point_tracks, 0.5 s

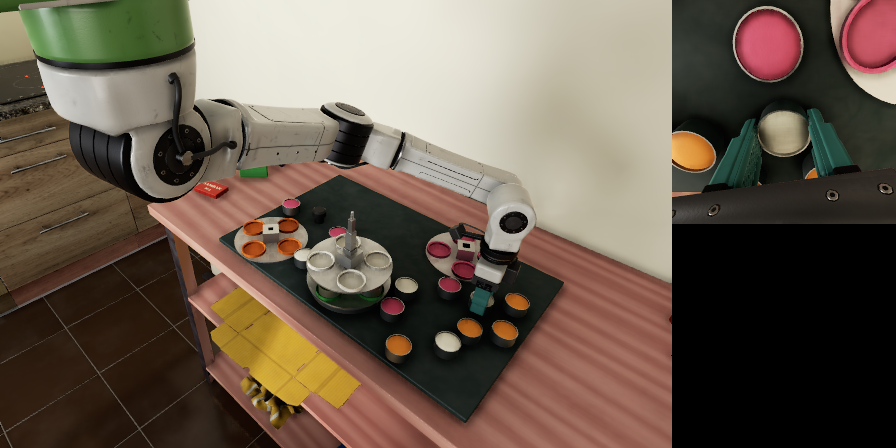R 304 157 893, -3 80 60, 54 -49 69, 46. Base. Camera 684, 2 -80 -59
0: (495.4, 254.8, 0.821)
1: (476.1, 308.6, 0.870)
2: (485.8, 289.1, 0.915)
base: (0.000, 0.000, 0.000)

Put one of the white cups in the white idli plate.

0: (476.0, 225.9, 0.797)
1: (457.9, 281.9, 0.848)
2: (467.8, 264.9, 0.889)
